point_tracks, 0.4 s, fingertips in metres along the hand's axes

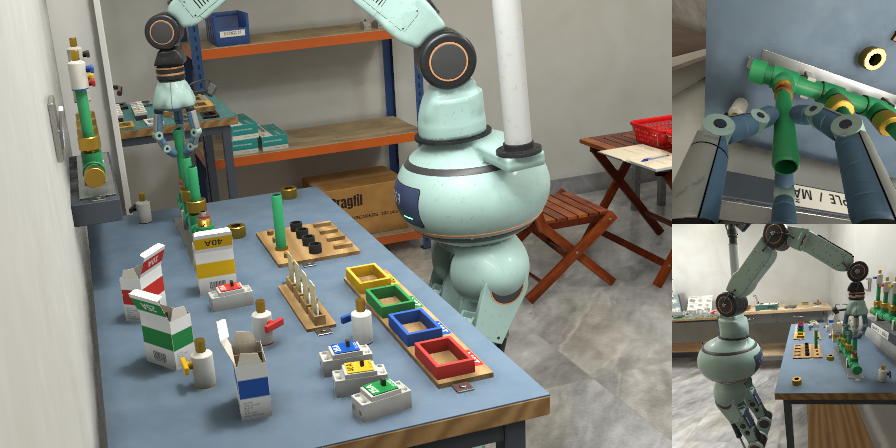R -333 -160 1919, 8 95 31, 8 30 -95, 14, tips 0 -14 146, 13 7 146, -14 8 146. Base. Camera 574, -8 -95 -30
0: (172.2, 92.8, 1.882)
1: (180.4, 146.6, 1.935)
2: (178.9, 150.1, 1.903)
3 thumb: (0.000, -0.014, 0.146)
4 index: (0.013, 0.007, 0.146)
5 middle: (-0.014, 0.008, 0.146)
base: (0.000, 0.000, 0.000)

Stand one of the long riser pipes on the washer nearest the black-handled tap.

0: (173.0, 97.3, 1.885)
1: (180.8, 151.6, 1.932)
2: (180.0, 153.7, 1.913)
3 thumb: (0.000, -0.002, 0.140)
4 index: (-0.002, -0.001, 0.138)
5 middle: (0.002, 0.000, 0.137)
